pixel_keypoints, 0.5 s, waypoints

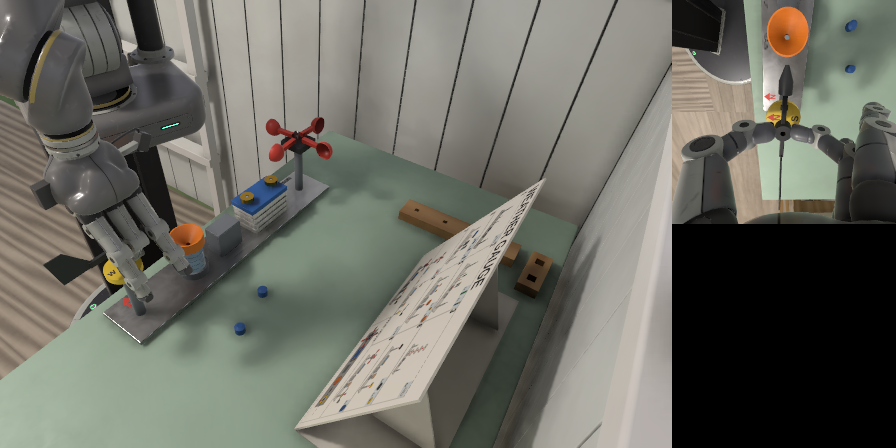R -324 35 685, -2 74 67, 82 40 -41, 16, tips 0 -22 157, 30 108 170, 0 17 159, -30 95 176. Base. Camera 665, 4 -74 -68

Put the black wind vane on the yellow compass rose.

R255446507279538500287546509t500507496i500500500m500487493r500500500
